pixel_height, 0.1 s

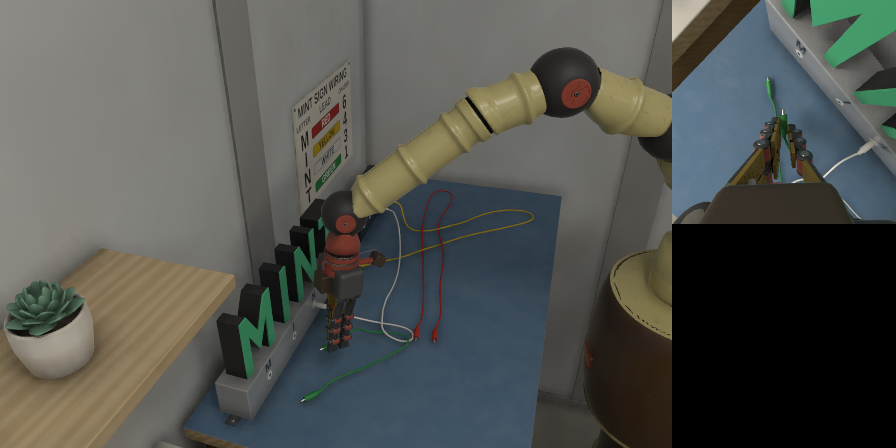R -37 810 889, -10 99 -5, -49 0 87, 10. Base. Camera 909, -2 52 85, 100 4 0

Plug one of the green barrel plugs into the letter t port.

R342316109500518499490 B500500500
